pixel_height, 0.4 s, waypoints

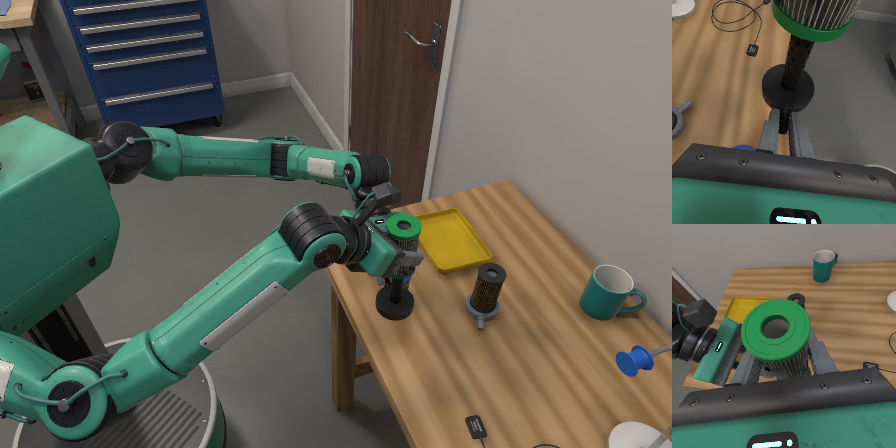R 111 583 575, 69 57 46, 55 0 -83, 51. L 96 716 625, 17 64 -75, -97 0 -23, 13. Camera 868, 0 68 74, 100 0 0

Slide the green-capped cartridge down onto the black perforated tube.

R401259254500500500490 L386277152500500500488
